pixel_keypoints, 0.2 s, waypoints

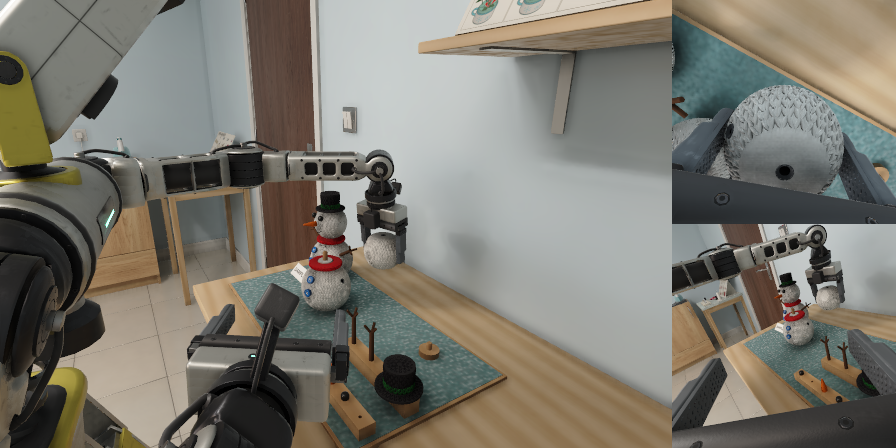R -56 103 423, 4 -25 97, 100 4 -3, 110. L 112 66 930, 9 92 38, 70 21 -68, 88. Base. Camera 498, -2 -95 -31

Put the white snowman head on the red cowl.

R420752499 L548441486568519507528511473 B500500500
